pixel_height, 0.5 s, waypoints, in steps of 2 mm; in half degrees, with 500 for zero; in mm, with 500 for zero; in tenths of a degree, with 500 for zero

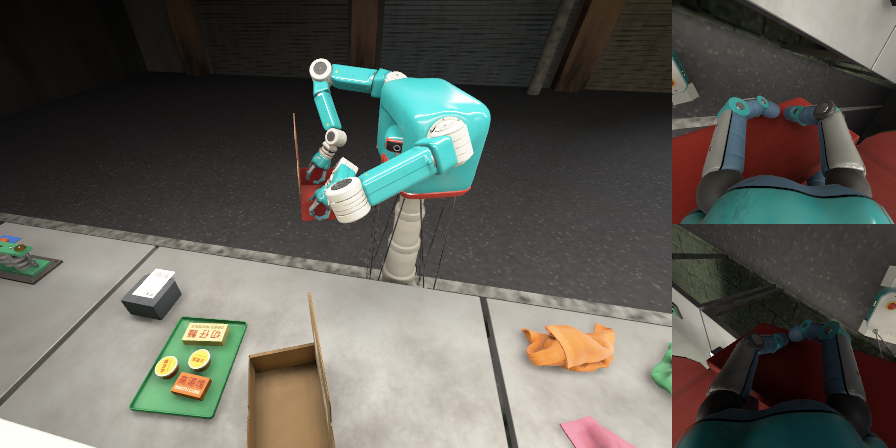R -117 669 1173, -53 85 -8, 69 37 -62, 13, tips 0 -3 121, 16 0 118, 0 24 120, -21 0 121. L -92 669 905, -55 83 -4, -52 -38 -76, 12, tips 0 9 118, 15 0 117, 0 -16 119, -15 0 123. Base. Camera 1619, -1 62 78, 100 1 0

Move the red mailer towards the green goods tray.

R310178474500501500487t500513491i500500500m498498499r520489489 L311214474498498499488t500495497i500500500m501508496r525502485 B599500499
